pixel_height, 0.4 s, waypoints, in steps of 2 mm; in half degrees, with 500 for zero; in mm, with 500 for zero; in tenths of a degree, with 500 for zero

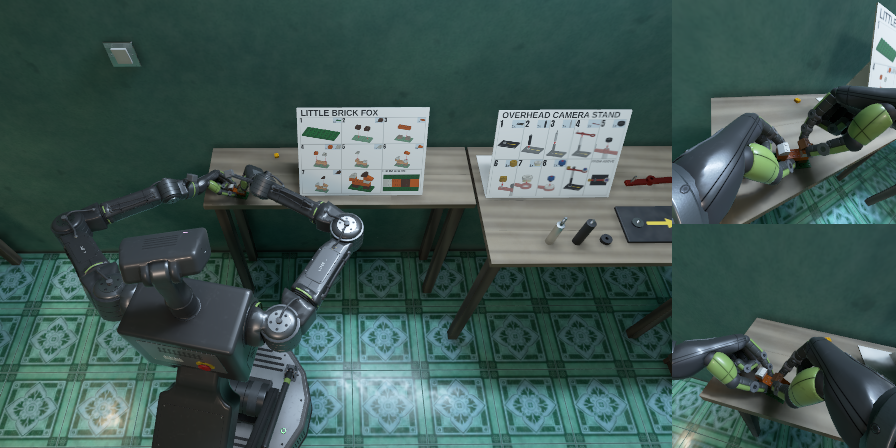R -315 1278 983, -50 87 8, 7 -5 100, 2, tips 19 36 124, 16 60 125, 7 45 63, -10 43 56, -22 42 51. L -348 1309 989, 76 64 -8, -14 3 -99, 3, tips 16 -35 124, 16 -61 125, 6 -45 63, -10 -43 56, -22 -42 50. Base. Camera 2108, 0 84 55, 100 0 0

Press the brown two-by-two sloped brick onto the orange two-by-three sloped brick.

R241187411499501500498t501531485i506470485m500500500r500500500l501500501 L233190400499501500498t503487496i501513495m500500500r500500500l500500500 B500500500
